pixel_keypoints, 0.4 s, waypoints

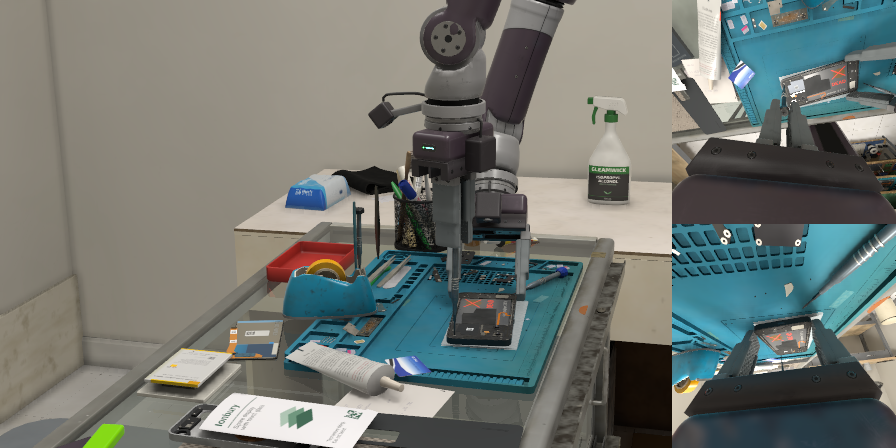R 192 82 1429, -9 93 -36, 98 2 -20, 74. L 134 11 1270, 3 96 26, 63 -22 74, 14. Base. Camera 486, -3 -96 -26

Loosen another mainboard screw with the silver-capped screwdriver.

R653464500614591500684595500 L615354499620506496611513503 B500500500
